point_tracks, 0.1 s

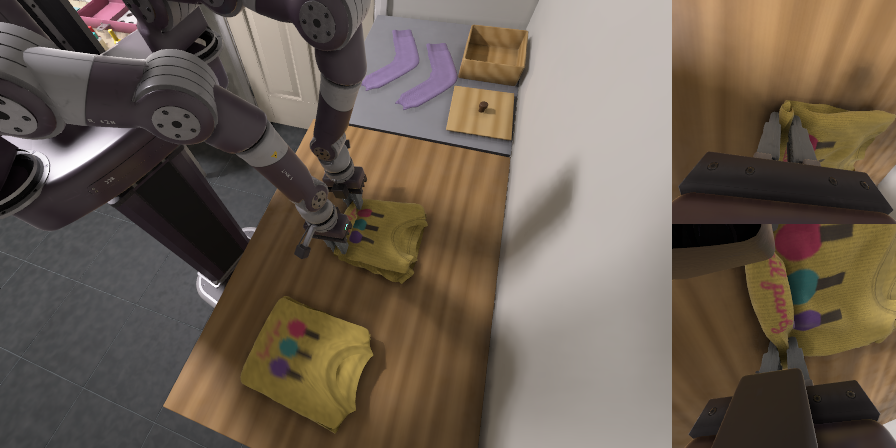R 9 57 780, 29 53 80, 90 12 -41, 14. L 51 -58 840, 31 53 79, 90 11 -42, 16. Base. Camera 728, -7 -48 -87
0: (323.5, 220.0, 0.684)
1: (332.7, 244.5, 0.787)
2: (344.8, 246.6, 0.773)
10: (341.0, 172.5, 0.745)
11: (359.9, 202.1, 0.833)
12: (347.8, 201.1, 0.848)
base: (0.000, 0.000, 0.000)

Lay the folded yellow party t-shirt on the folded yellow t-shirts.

0: (323.7, 220.1, 0.685)
1: (334.6, 245.0, 0.786)
2: (344.5, 246.6, 0.774)
10: (341.3, 173.2, 0.746)
11: (359.4, 202.6, 0.834)
12: (350.0, 201.9, 0.846)
base: (0.000, 0.000, -0.001)
